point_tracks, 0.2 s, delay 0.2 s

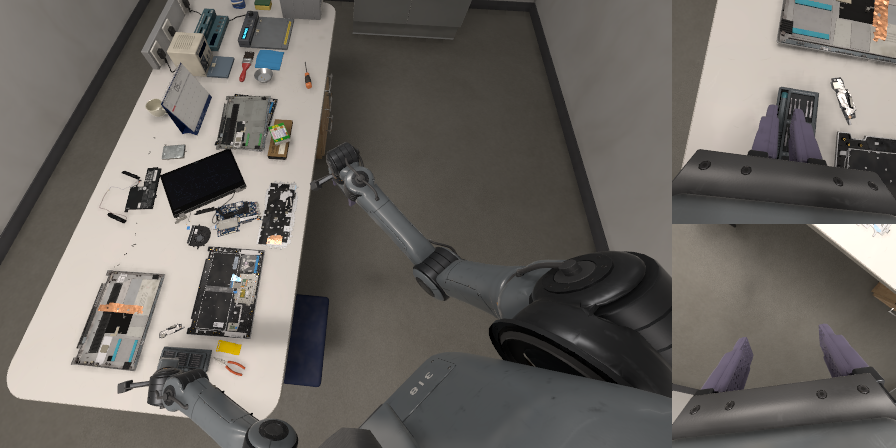R 30 -108 867, 6 28 96, -56 -79 26, 82. L -547 464 825, -55 25 80, 10 -93 36, 18. Base. Camera 1013, 0 -36 -93
0: (342.8, 174.3, 0.752)
1: (352.8, 202.3, 0.853)
2: (335.4, 179.3, 0.880)
10: (163.7, 377.6, 0.729)
11: (165.0, 362.5, 0.832)
12: (160.9, 376.0, 0.818)
base: (0.000, 0.000, 0.000)

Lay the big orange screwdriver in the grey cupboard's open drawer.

0: (363.4, 198.2, 0.770)
1: (376.0, 216.7, 0.874)
2: (358.2, 197.3, 0.897)
10: (157.6, 382.8, 0.677)
11: (161.1, 364.3, 0.782)
12: (155.8, 378.6, 0.768)
